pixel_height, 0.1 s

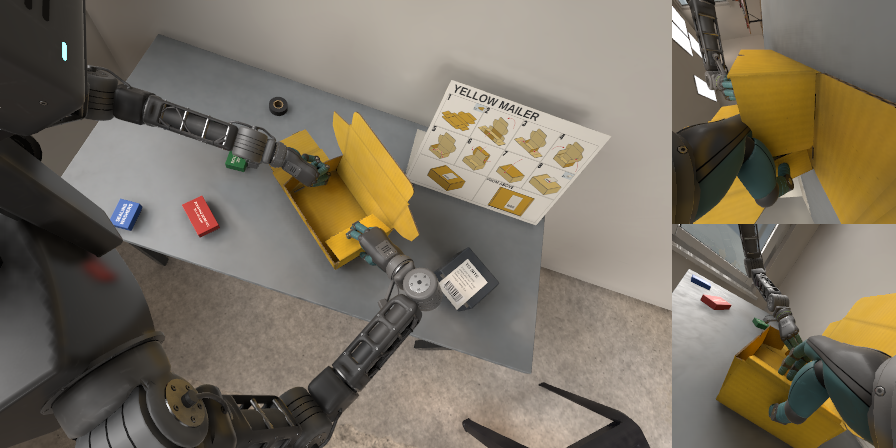R 174 848 254, -21 93 32, -52 -38 77, 44, tips 15 17 124, 24 76 126, 6 77 126, -10 40 66. L 95 864 477, 76 42 49, -54 1 84, 0, tips 17 -35 107, 20 -49 106, 6 -47 66, -10 -43 56. Base. Camera 913, 13 93 34, 99 -14 0

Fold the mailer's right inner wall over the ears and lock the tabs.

R355245062499500500499t500500500i499499500m501499499r500500500 L324170036504500493501t503477484i503517487m500501500r500500500 B500500500
